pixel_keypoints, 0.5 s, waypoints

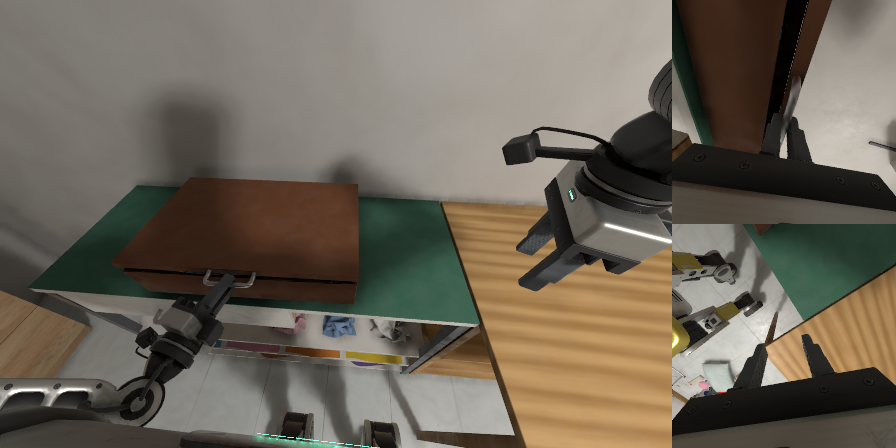R 256 51 295, 0 67 74, 44 -67 61, 49. L -226 124 472, 29 -63 72, 1 -75 -66, 10. Base. Head 5 48. Camera 568, 0 -67 -74

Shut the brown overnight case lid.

R776450500 L350675518392586524395597514 B500500500
